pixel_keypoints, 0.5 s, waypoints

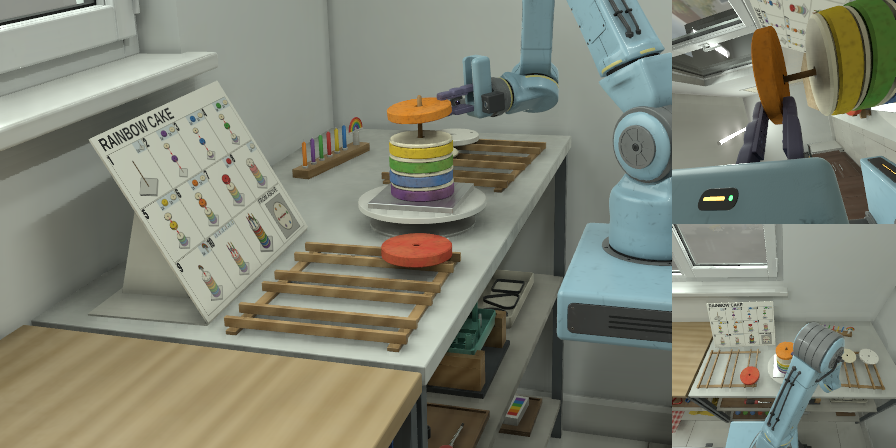R 190 -199 1746, -87 26 -41, 12 93 34, 17. Base. Camera 570, -5 -95 -31

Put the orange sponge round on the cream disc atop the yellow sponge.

R664324504607330503610369506 B500501500
